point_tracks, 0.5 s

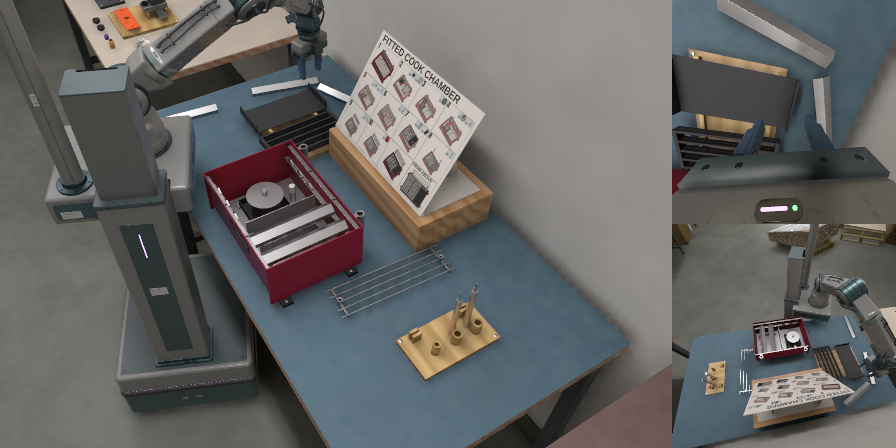R -80 -480 1960, 0 67 74, 69 -54 48, 56. Base. Camera 1252, 0 -68 -74
0: (308.0, 35.7, 1.871)
1: (300.6, 75.0, 1.942)
2: (317.9, 64.7, 1.978)
base: (0.000, 0.000, 0.000)

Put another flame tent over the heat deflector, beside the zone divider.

0: (343.3, 38.9, 1.902)
1: (335.8, 78.0, 1.971)
2: (350.5, 67.0, 2.011)
